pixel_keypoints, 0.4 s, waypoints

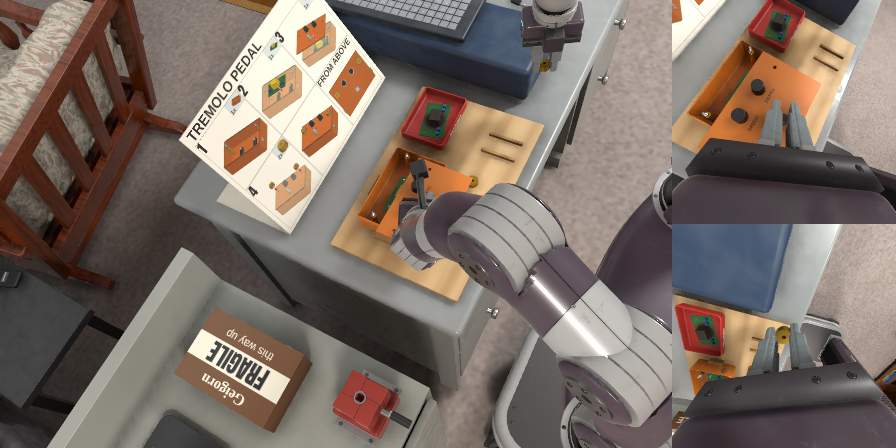R 384 -298 1105, 19 42 89, 98 -4 -19, 20. L 178 -40 1063, 27 -30 92, 96 8 -26, 12. Base. Camera 1827, -19 -43 -88

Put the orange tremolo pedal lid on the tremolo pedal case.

R714187499701258498712257501 L566461536582436534571435531 B500500500
